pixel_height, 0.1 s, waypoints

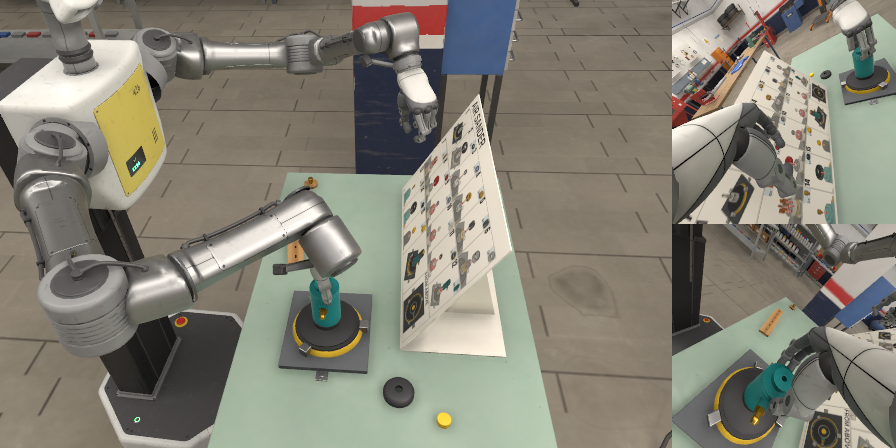R -55 764 686, -1 100 0, -6 0 100, 49, tips 13 17 134, 27 83 135, 7 82 135, -11 46 60. L 150 656 1045, 0 100 0, -42 0 91, 15, tips 16 -29 122, 18 -72 124, 7 -47 80, -11 -44 71. Base. Camera 910, -3 66 75, 100 4 0

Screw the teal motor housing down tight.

R323285145500501500486t500508499i499496499m500497500r500500501 L411135254499500500499t500500500i500500500m500500500r500500500 B500500500
